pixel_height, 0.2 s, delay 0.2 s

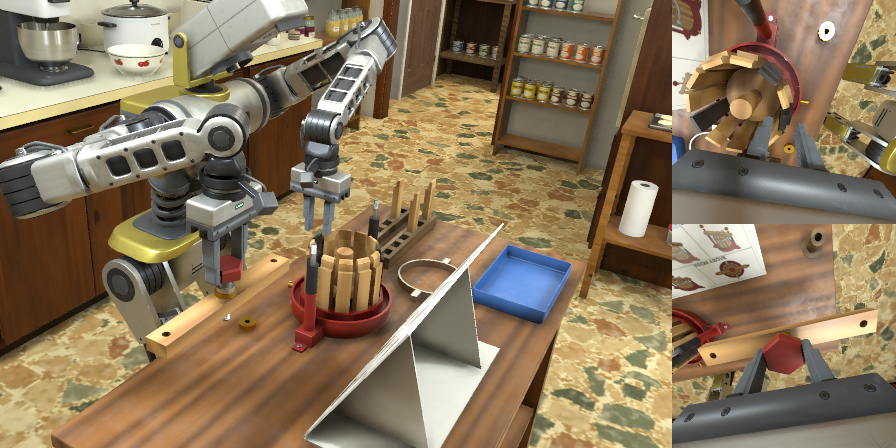R -128 485 832, 0 100 0, -50 0 -87, 48. L 4 585 1190, 1 100 0, -86 1 50, 31. Base. Camera 764, 3 44 90, 100 -7 0

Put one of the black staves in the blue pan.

R225266280500500500490 L316235158500500500500 B500500500
